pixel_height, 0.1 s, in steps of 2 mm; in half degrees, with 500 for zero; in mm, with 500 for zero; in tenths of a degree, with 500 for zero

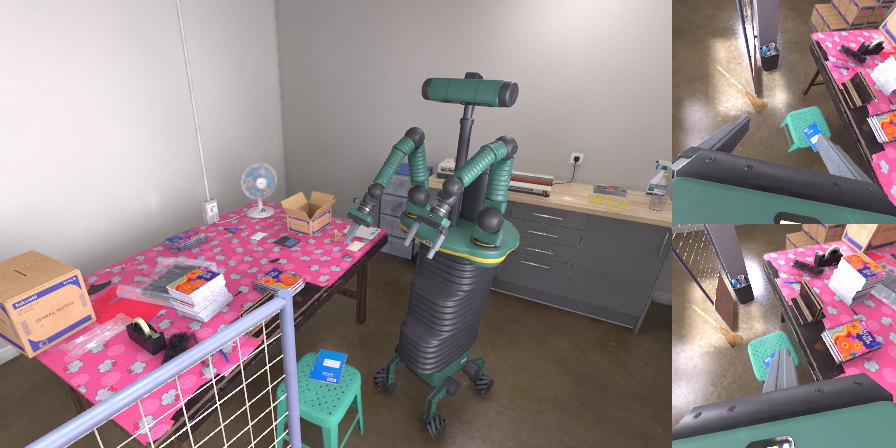R 49 758 1489, -51 76 -40, -75 -16 64, 0. L 307 652 1212, -48 82 -32, -55 0 83, 110. Base. Camera 1865, 0 41 91, 100 0 0

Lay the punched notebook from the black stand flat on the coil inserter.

R346239554500500500501 L417248606 B467551469
